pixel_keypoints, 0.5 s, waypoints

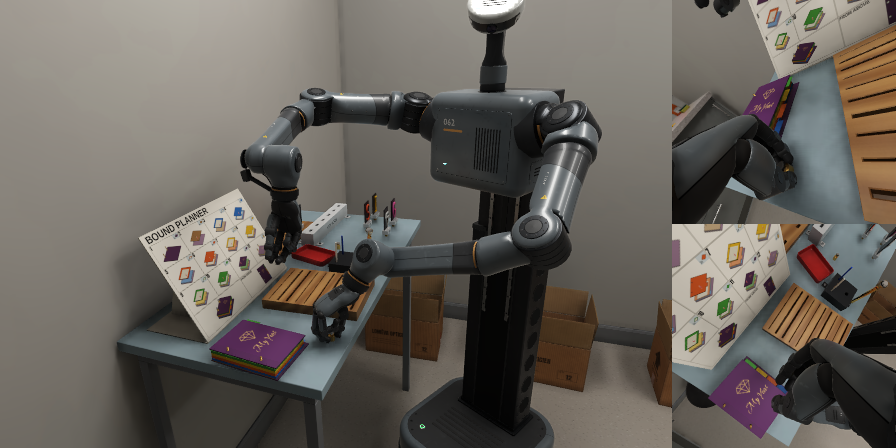R -149 74 1035, -25 93 -28, 30 35 89, 15, tips 17 31 123, 25 63 125, 6 63 125, -13 40 67. L -12 263 1066, 5 93 36, 96 -14 23, 11, tips 17 -31 124, 24 -58 125, 6 -59 125, -13 -40 67. Base. Camera 639, -5 -93 -35

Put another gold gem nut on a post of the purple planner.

R450476500434543503438548497t500500500i500499500m500499500r500500500 L492594498498658497490661499t502483494i499508497m500508496r500500497 B500500500
